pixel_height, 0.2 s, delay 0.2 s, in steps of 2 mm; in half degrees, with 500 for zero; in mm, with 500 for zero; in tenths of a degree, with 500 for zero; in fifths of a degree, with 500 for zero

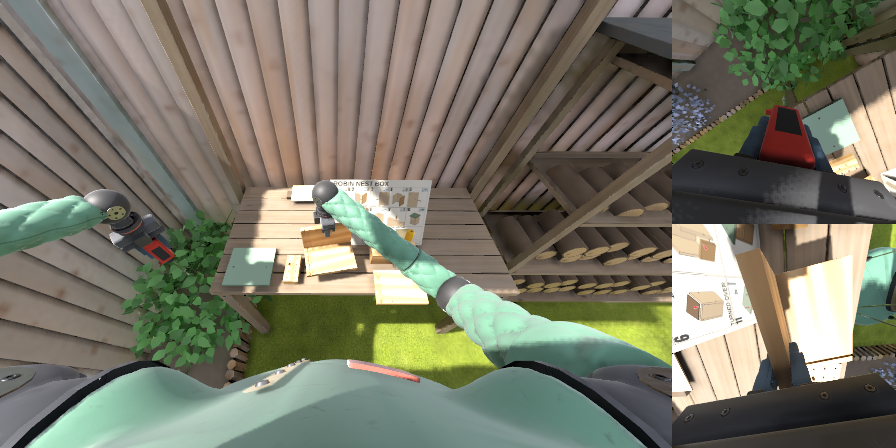R -33 720 517, 0 100 0, 17 0 -98, 16. L -576 633 381, 1 100 0, 70 0 71, 42. Base. Head 0 52. Camera 1644, 0 79 61, 100 0 0

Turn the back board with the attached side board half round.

R329233455500519500484 L158249506500500500490 B500500500
